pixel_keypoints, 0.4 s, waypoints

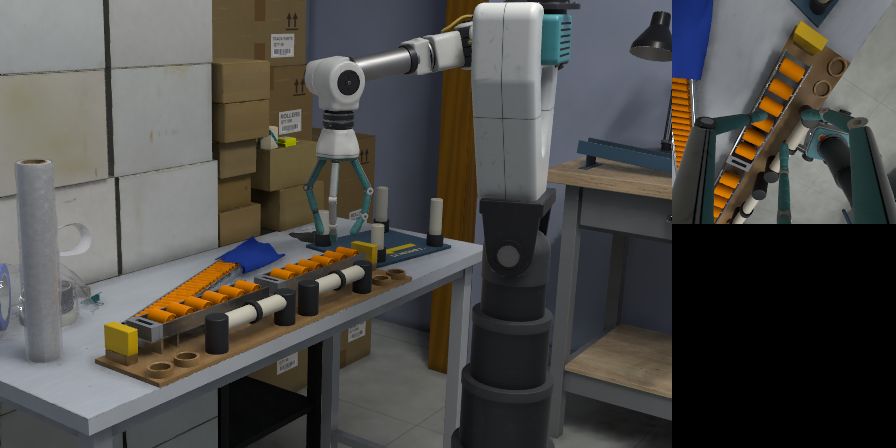R 0 15 1768, -2 97 24, 81 16 -57, 59, tips 0 -36 200, 32 18 199, -31 18 199. Base. Camera 1307, 2 -97 -24

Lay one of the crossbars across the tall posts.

R504448454485536456520549453t500500500i500500500m499500500 B500500500
